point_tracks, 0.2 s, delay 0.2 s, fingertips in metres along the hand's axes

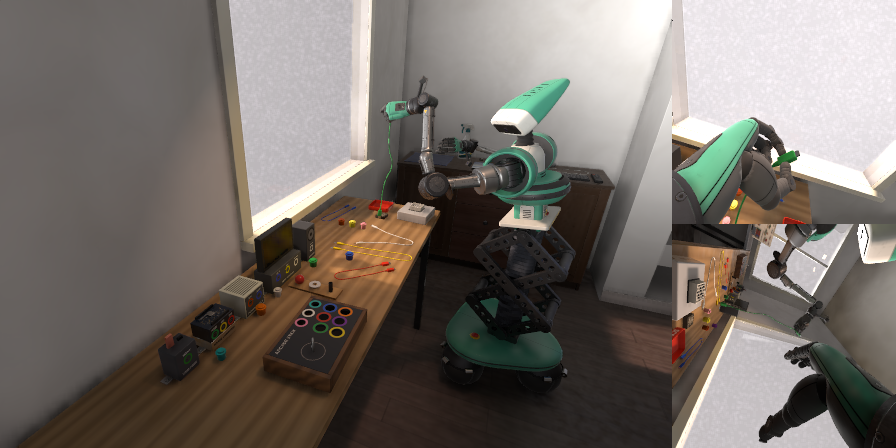R 563 -405 2000, -98 8 16, -16 6 -99, 96, tips 15 -12 123, 21 106 124, 4 106 125, -13 107 122, -28 104 102. L 236 -471 1594, -9 14 99, 99 10 7, 2, tips 18 -34 106, 19 -57 108, 6 -45 62, -10 -43 56, -22 -42 51. Base. Camera 746, 0 -91 -41
0: (460.8, 146.4, 1.980)
1: (436.7, 150.4, 2.057)
2: (439.3, 147.4, 1.942)
3 thumb: (0.015, -0.012, 0.123)
4 index: (0.021, 0.106, 0.124)
5 middle: (0.004, 0.106, 0.125)
6 ring: (-0.013, 0.107, 0.122)
7 little: (-0.028, 0.104, 0.102)
10: (396.0, 102.2, 1.476)
11: (391.7, 115.3, 1.595)
12: (386.6, 114.7, 1.593)
13 thumb: (0.018, -0.034, 0.106)
14 index: (0.019, -0.057, 0.108)
15 middle: (0.006, -0.045, 0.062)
16 ring: (-0.010, -0.043, 0.056)
17 little: (-0.022, -0.042, 0.051)
base: (0.000, 0.000, 0.000)

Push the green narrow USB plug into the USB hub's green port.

0: (460.8, 146.3, 1.980)
1: (436.7, 150.3, 2.057)
2: (439.3, 147.4, 1.942)
10: (407.8, 94.0, 1.460)
11: (402.5, 105.2, 1.581)
12: (398.0, 104.7, 1.579)
13 thumb: (0.018, -0.038, 0.104)
14 index: (0.019, -0.052, 0.105)
15 middle: (0.006, -0.045, 0.063)
17 little: (-0.021, -0.042, 0.051)
